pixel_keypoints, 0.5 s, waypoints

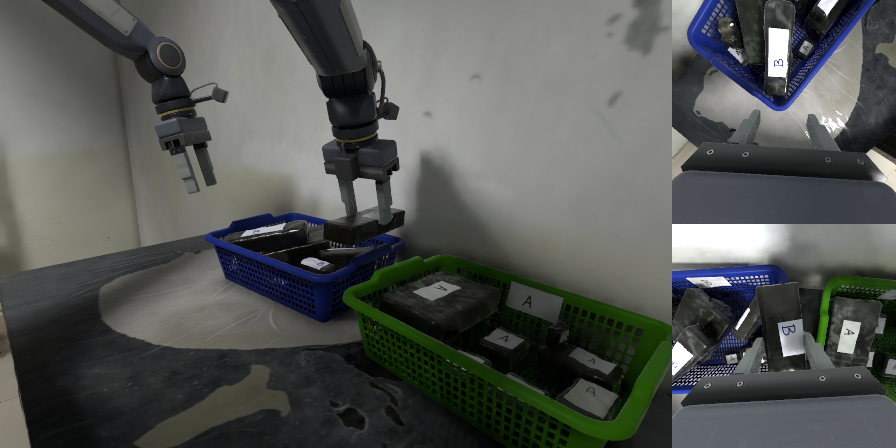R 53 -19 650, 17 86 47, 78 17 -60, 57. L -257 -79 751, 24 94 24, -11 28 -95, 67. Camera 337, 1 -96 -28

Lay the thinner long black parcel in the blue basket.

R493411594488498579520508597 L345344500
